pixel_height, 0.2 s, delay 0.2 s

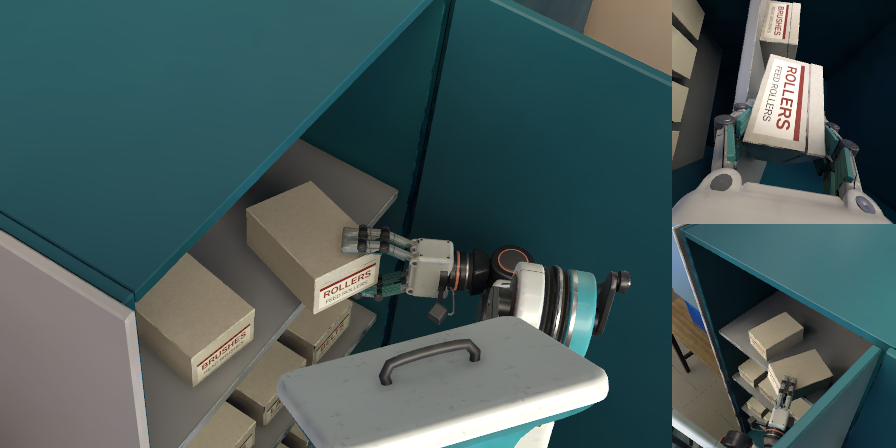R 123 1386 1095, -100 2 7, -2 -99 13, 79. Camera 1453, 6 76 64, 100 -7 0

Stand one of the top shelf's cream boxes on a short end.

R346234109472516499497
